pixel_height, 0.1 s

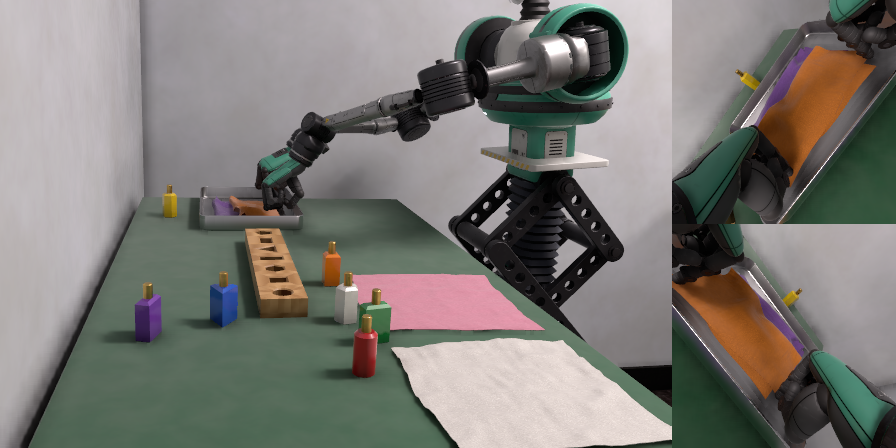R -157 352 1666, -13 99 11, -91 -7 -42, 0, tips 21 44 80, 17 47 124, 6 44 75, -10 40 66, -22 39 60. L -105 352 1454, 15 98 -12, 99 -15 -6, 0, tips 21 -44 80, 18 -46 124, 6 -44 74, -10 -40 67, -23 -39 60. Base. Camera 370, 1 24 97, 100 -5 0

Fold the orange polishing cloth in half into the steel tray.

R270197017t500500500i500500500m500500501r500500500l500500500 L279217016500500500500t500500500i499496501m500500500r500500500l501501501
